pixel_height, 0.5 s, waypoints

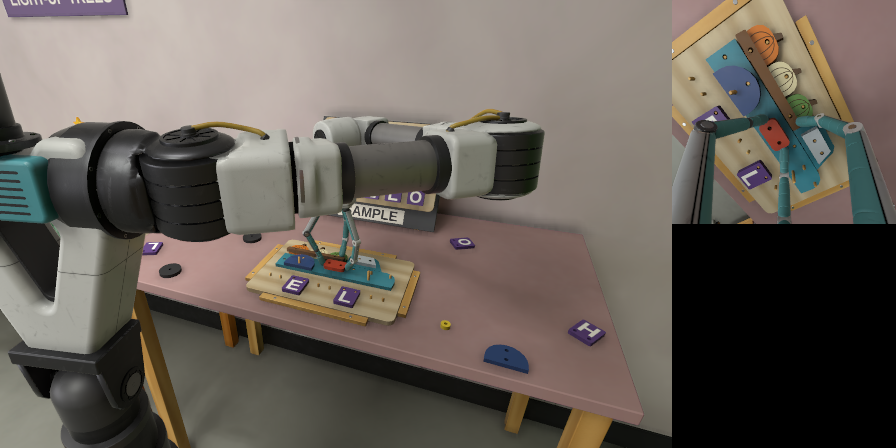R -3 509 785, 0 100 0, 99 0 15, 52, tips 0 -34 199, 24 14 198, -30 18 199. Base. Camera 546, -1 47 88, 100 1 0

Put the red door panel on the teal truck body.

R336259036499500500485t500504500i501501501m505494499 B500500500
